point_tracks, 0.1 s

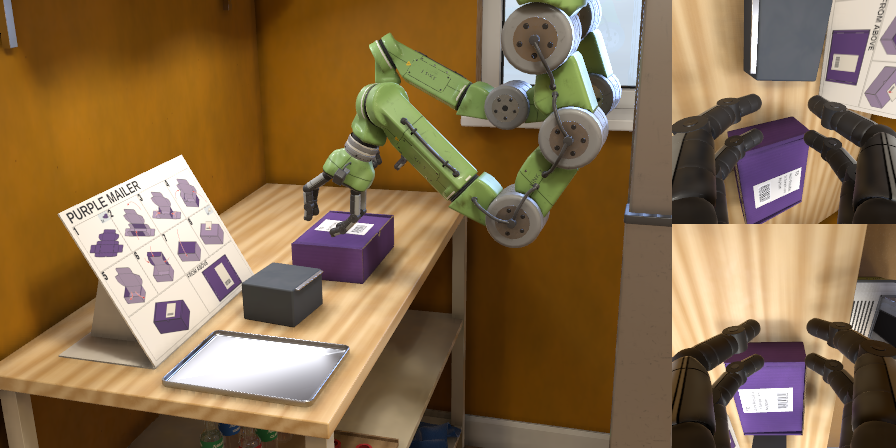R 123 -147 1998, 2 95 30, 94 8 -32, 40, tips 19 -28 147, 18 28 146, -18 28 147, -18 -28 146. L -20 -9 1614, -41 81 42, -85 -51 14, 40, tips 19 28 146, 18 -28 147, -18 -28 147, -18 28 146. Base. Camera 656, -4 -95 -31
0: (387.1, 110.3, 1.961)
1: (374.9, 159.9, 2.008)
2: (399.3, 161.5, 1.988)
3: (0.019, -0.028, 0.147)
4: (0.018, 0.028, 0.146)
5: (-0.018, 0.028, 0.147)
6: (-0.018, -0.028, 0.146)
10: (350.8, 165.9, 1.563)
11: (311.2, 210.5, 1.618)
12: (337.9, 226.4, 1.609)
13: (0.019, 0.028, 0.146)
14: (0.018, -0.028, 0.147)
15: (-0.018, -0.028, 0.147)
16: (-0.018, 0.028, 0.146)
base: (0.000, 0.000, 0.000)

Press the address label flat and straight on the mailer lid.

0: (387.4, 109.8, 1.965)
1: (375.3, 159.3, 2.012)
2: (399.9, 160.8, 1.993)
5: (-0.018, 0.028, 0.146)
10: (350.8, 166.0, 1.563)
11: (311.1, 210.6, 1.618)
12: (337.9, 226.6, 1.609)
